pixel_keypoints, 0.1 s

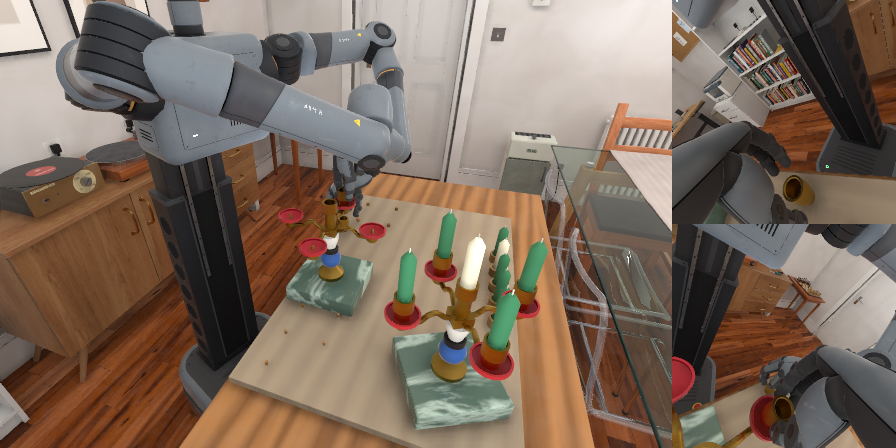R 20 -73 782, 0 85 53, -18 -52 83, 21, tips 13 28 123, 25 67 125, 6 64 123, -14 43 56. L 22 -26 984, 2 85 52, 95 -18 25, 51, tips 17 -13 124, 27 -79 124, 6 -80 124, -13 -40 66. Base. Camera 567, -1 -85 -53

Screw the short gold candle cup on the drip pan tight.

R508367498509455495505440502t500500500i500501500m500501500r500500500 L506431508515489505497493510t500490500i499512500m500512500r500500500 B500500500
